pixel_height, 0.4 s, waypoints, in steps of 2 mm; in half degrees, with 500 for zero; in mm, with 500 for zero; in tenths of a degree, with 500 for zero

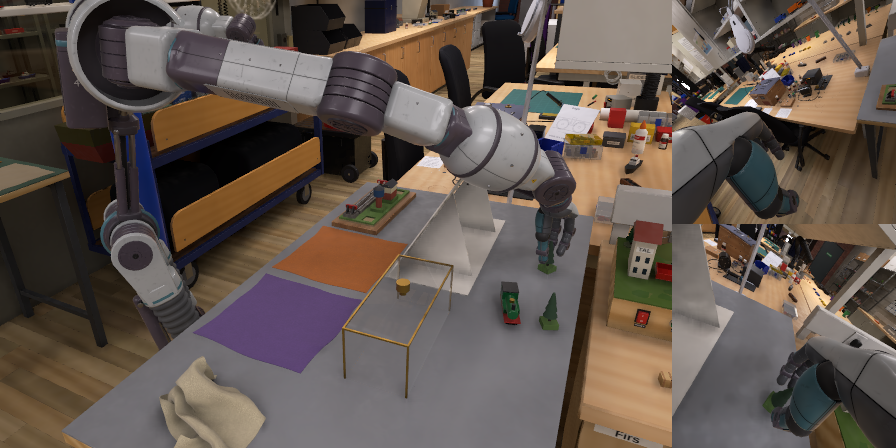R 484 603 1063, 0 100 0, 73 1 68, 37, tips 22 30 153, 34 86 155, 9 88 154. L -207 379 1848, 0 100 0, -90 0 -44, 35, tips 21 -20 153, 21 -96 155, 9 -54 93. Base. Camera 1506, -1 44 90, 100 3 0

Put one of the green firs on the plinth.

R548253447500500500499t500499500i500500500m500499500 L280094564t500500500i500500500m500500499 B500500500
